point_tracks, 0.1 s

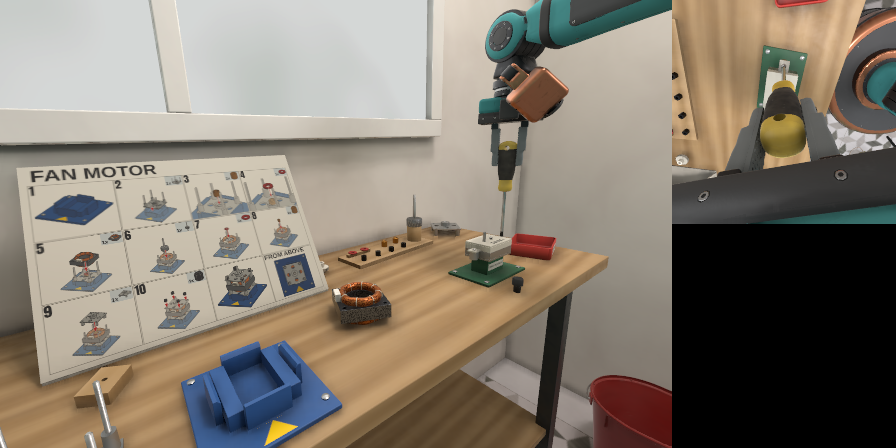R 350 -131 624, 5 97 23, 84 8 -53, 32. Camera 262, -5 -97 -22
0: (510.9, 96.3, 0.597)
1: (491.9, 159.2, 0.638)
2: (520.8, 158.5, 0.610)

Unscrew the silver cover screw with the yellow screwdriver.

0: (511.7, 97.3, 0.598)
1: (496.1, 160.3, 0.626)
2: (517.7, 159.4, 0.623)
